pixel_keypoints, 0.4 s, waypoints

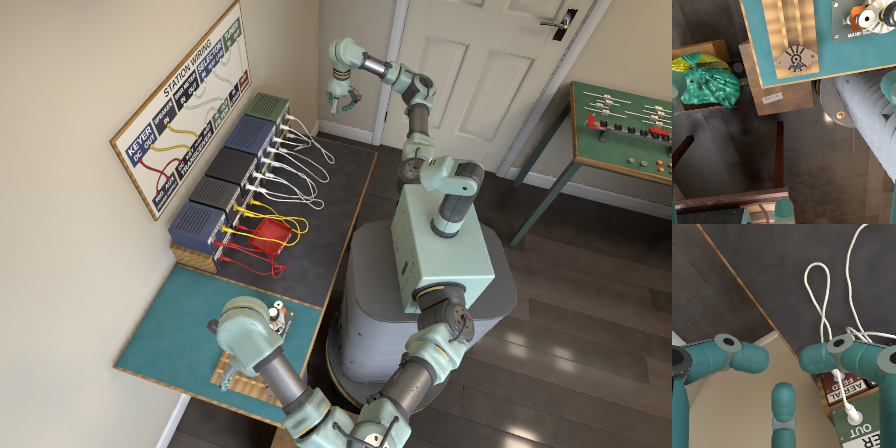R 9 -415 1463, -7 56 83, -98 11 -15, 25, tips 0 -20 133, 17 10 133, -18 10 133. L -163 299 850, -5 56 83, -5 -83 56, 142, tips 0 82 147, 71 -41 147, -71 -41 147. Base. Camera 1190, 5 -56 -83

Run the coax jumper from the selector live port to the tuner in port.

R505288499510328500495331499t500499500i500500500m500500500 L417682501 B500500500
